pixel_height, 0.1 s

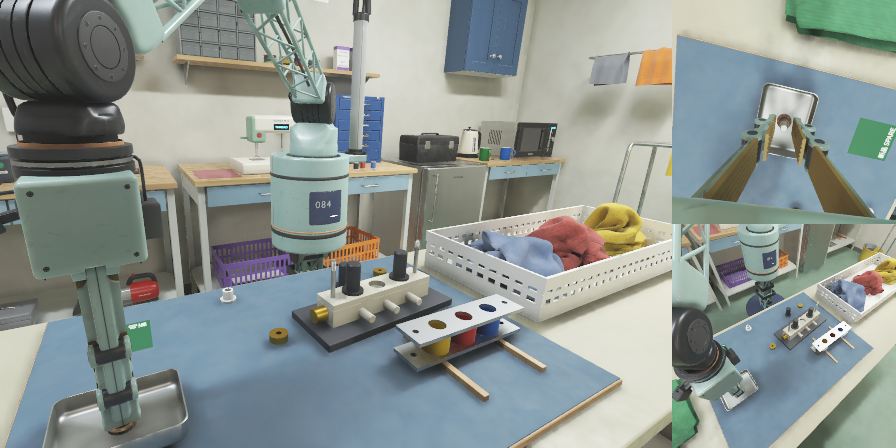R -227 291 328, 0 100 0, -56 0 83, 30. Base. Camera 354, 1 29 96, 100 -3 0

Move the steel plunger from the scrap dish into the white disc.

R117389062500500500478 B500500500
